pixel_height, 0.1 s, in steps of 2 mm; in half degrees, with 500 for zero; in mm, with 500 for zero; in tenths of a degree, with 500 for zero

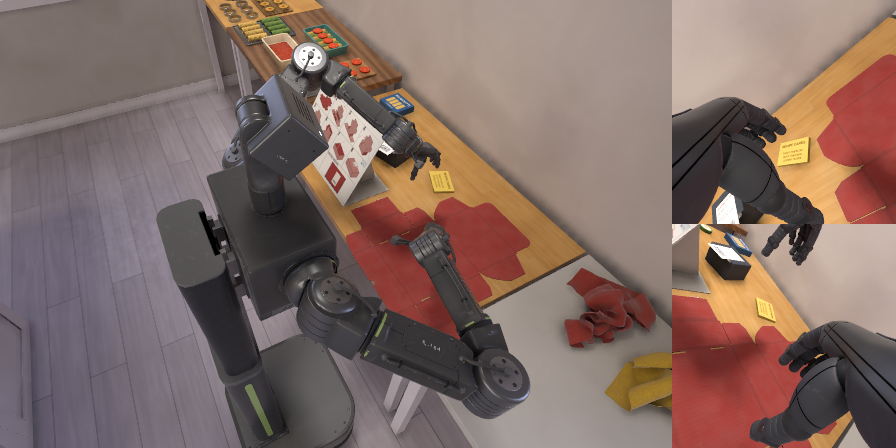R 244 852 645, 0 98 21, 46 -18 87, 58, tips 13 4 105, 18 74 105, 3 76 105, -10 75 102, -23 78 91. L 271 807 886, 8 100 6, -84 10 -53, 76, tips 13 5 105, 18 -83 106, 3 -84 105, -10 -85 102, -23 -82 89. Base. Camera 1884, 1 77 64, 100 -1 0

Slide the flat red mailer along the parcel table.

R440258496498523497492t500504500i500495500m500495500r500495500l500495502 L420176510502496495501t500500500i500499500m500500500r500499500l500499500 B500500500
